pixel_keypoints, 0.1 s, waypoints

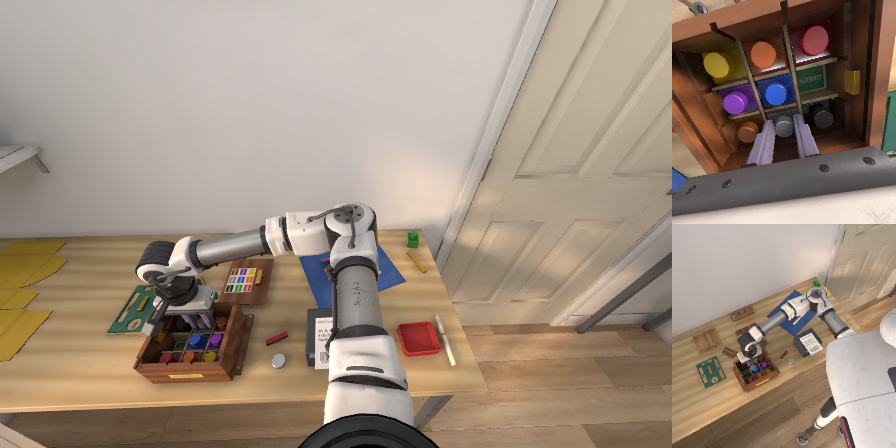R -328 240 631, 0 75 66, -100 2 -2, 27. Base. Camera 654, 0 -76 -65

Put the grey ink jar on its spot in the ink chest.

R346599494375641494356642494 B500500500
